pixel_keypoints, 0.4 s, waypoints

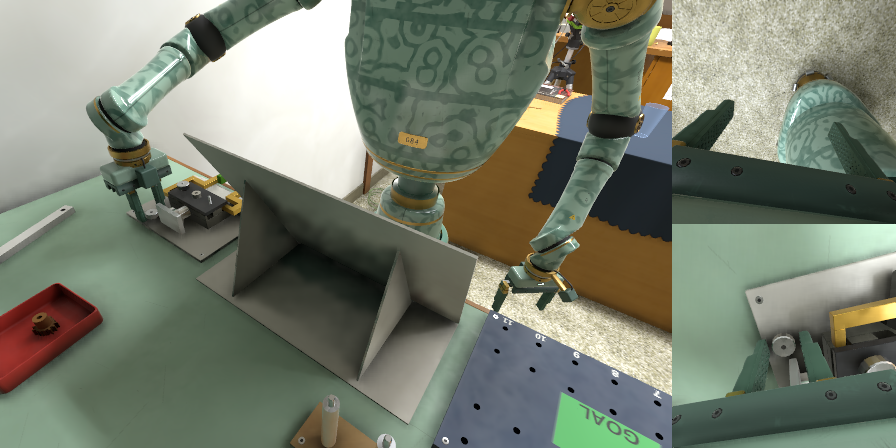R -393 -29 744, -4 79 61, 57 -48 66, 36. L 467 208 894, -5 79 61, -100 1 -9, 110. Base. Camera 1277, 4 -79 -61

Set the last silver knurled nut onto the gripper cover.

R299406504304491503328473503 L699570500 B500500500
